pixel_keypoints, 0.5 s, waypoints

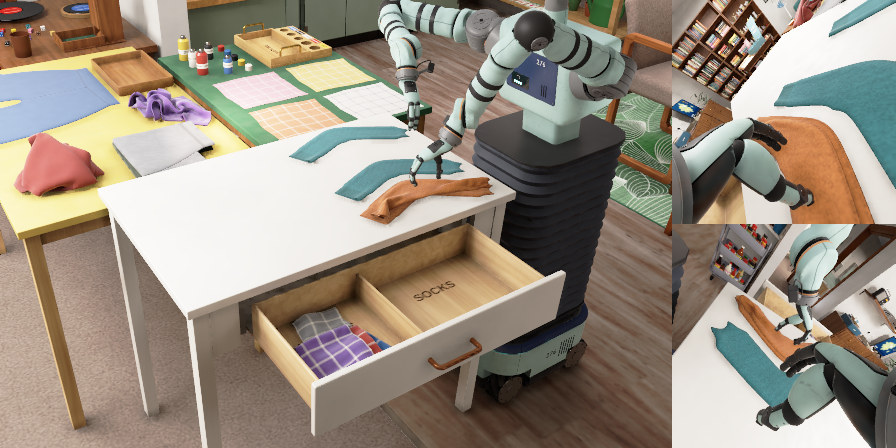R 216 -294 2084, -2 84 55, 7 55 -83, 56, tips 13 5 105, 18 73 105, 3 74 105. L 242 -123 1951, -2 84 55, 90 -22 37, 64, tips 13 -1 105, 18 -77 105, 4 -78 105. Base. Camera 1853, 2 -84 -55

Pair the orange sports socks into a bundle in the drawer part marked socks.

R577287500572336502576355498t500500500i500501501m500500500 L592382506603437506573447505t500500500i500500500m500500500 B500500500
